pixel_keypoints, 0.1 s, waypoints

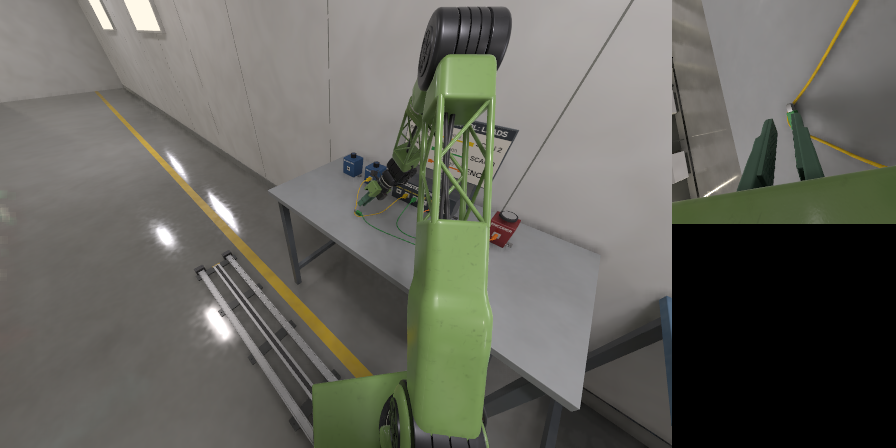R 110 -86 1010, -59 53 60, 67 -8 74, 20. Base. Head -7 41. Camera 654, 0 -75 -66

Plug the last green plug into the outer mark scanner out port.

R542445500521470500526470500 B500500500 E498500
